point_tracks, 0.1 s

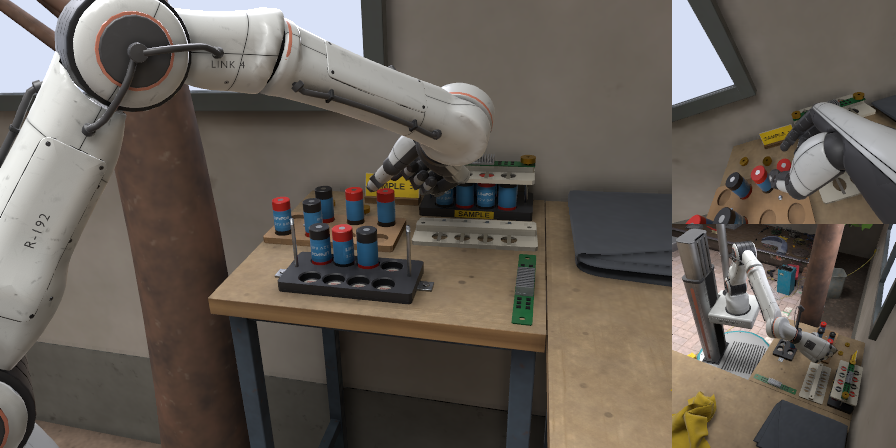R 90 -80 1032, -54 42 73, 65 -33 68, 23, tips 21 35 176, 21 98 178, 9 61 105, -14 57 94, -30 55 85. Base. Camera 438, -7 -92 -39
0: (432.2, 141.0, 0.945)
1: (379.1, 180.3, 1.018)
2: (393.9, 173.5, 1.047)
3: (0.021, 0.035, 0.176)
4: (0.021, 0.098, 0.178)
5: (0.009, 0.061, 0.105)
6: (-0.014, 0.057, 0.094)
7: (-0.030, 0.055, 0.085)
base: (0.000, 0.000, 0.000)

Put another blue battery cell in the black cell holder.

0: (432.1, 149.5, 0.951)
1: (379.4, 188.1, 1.023)
2: (393.9, 181.0, 1.053)
5: (0.008, 0.062, 0.105)
